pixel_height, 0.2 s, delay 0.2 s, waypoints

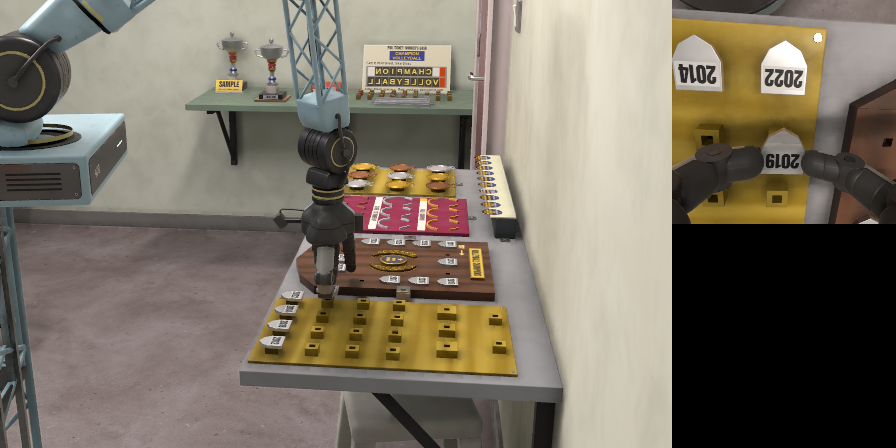R -16 615 1520, 0 100 4, 12 -4 99, 29, tips 0 -28 158, 30 105 171, 0 24 160, -30 110 169. Base. Camera 651, 0 30 95, 100 0 0

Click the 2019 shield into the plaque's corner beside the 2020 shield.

R331267057501500500486t500503499i500498501m500495498r500495502 B501500500
